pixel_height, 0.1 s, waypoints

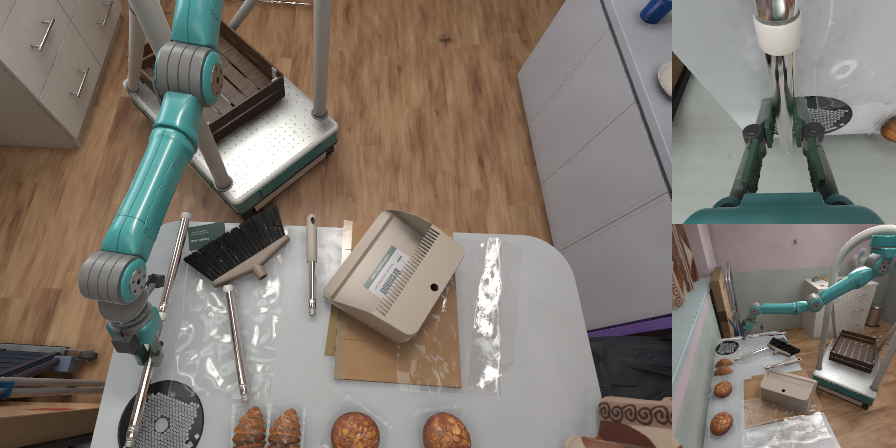R -317 807 55, -3 90 -44, 100 0 -7, 17. Camera 856, 5 92 39, 100 -6 0

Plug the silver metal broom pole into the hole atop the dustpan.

R142351116499500500483
